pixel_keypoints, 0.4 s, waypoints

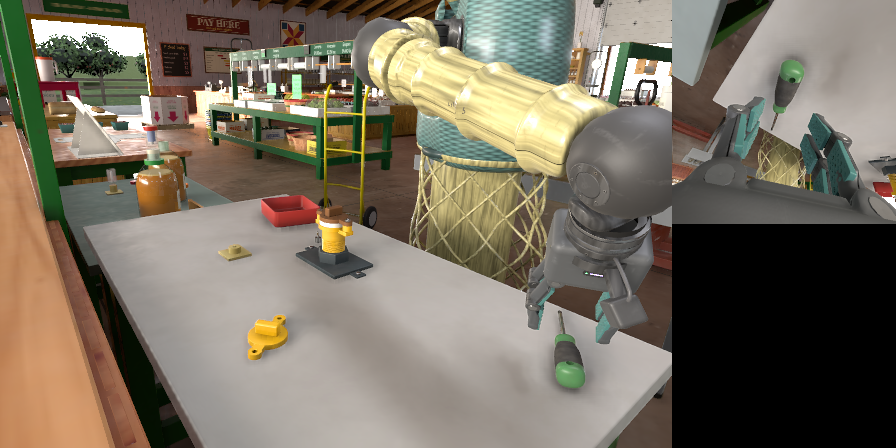R 276 103 498, 20 65 73, -91 -14 38, 59. Camera 331, 2 -95 -32

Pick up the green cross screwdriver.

R759594525764688525704667513
